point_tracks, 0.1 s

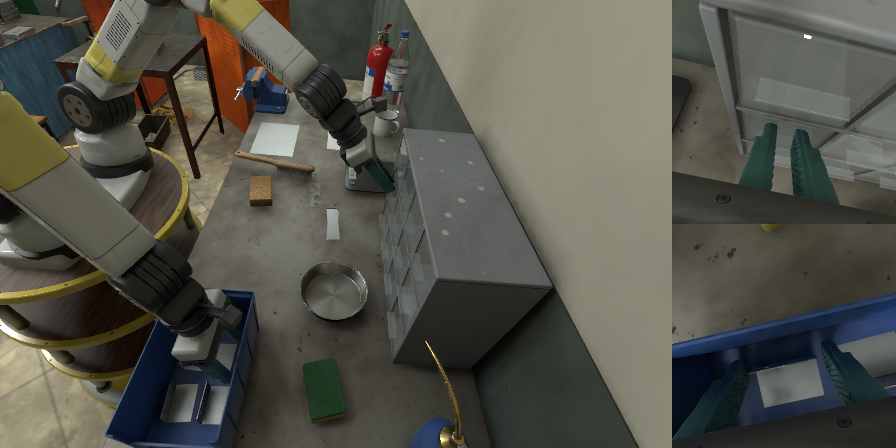R -193 248 600, 19 69 70, -3 71 -70, 71. L 122 -95 748, 58 59 57, -4 71 -70, 16. Camera 642, 8 -70 -71
0: (202.6, 324.5, 0.516)
1: (238.9, 331.3, 0.632)
2: (226.4, 379.7, 0.568)
10: (359.8, 145.8, 0.680)
11: (387.6, 187.6, 0.735)
12: (386.4, 178.0, 0.761)

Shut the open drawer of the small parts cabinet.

0: (202.0, 323.1, 0.512)
1: (238.6, 330.2, 0.627)
2: (226.0, 378.9, 0.564)
10: (358.2, 145.4, 0.679)
11: (386.2, 187.2, 0.735)
12: (385.0, 177.6, 0.760)
